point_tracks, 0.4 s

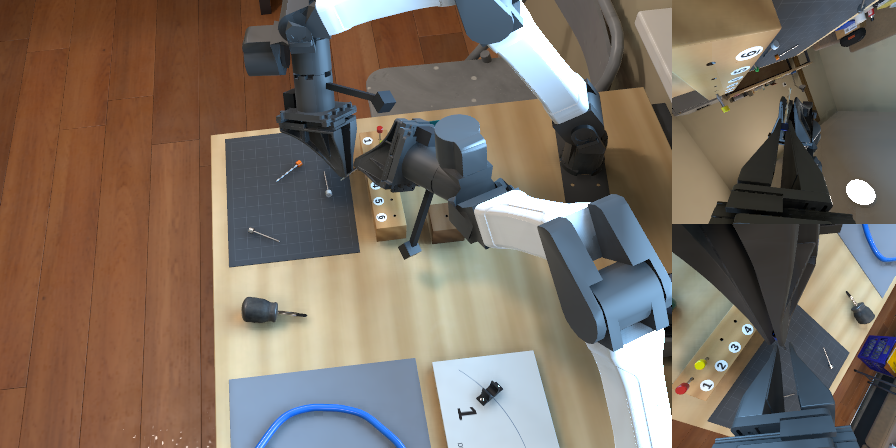R 14 -84 1239, 8 91 40, -55 37 -74, 14. L 39 -88 1219, -67 -43 60, -69 9 -71, 8. Camera 1045, -5 -58 -81
0: (337.9, 88.7, 1.191)
1: (350.6, 163.2, 1.252)
2: (338.2, 170.7, 1.226)
10: (421.6, 197.0, 1.147)
11: (355.2, 164.0, 1.209)
12: (368.2, 163.3, 1.229)

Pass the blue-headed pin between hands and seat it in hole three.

0: (337.3, 87.3, 1.190)
1: (350.8, 161.6, 1.252)
2: (336.9, 169.9, 1.223)
10: (421.8, 197.4, 1.147)
11: (357.6, 165.0, 1.213)
12: (366.8, 164.6, 1.228)
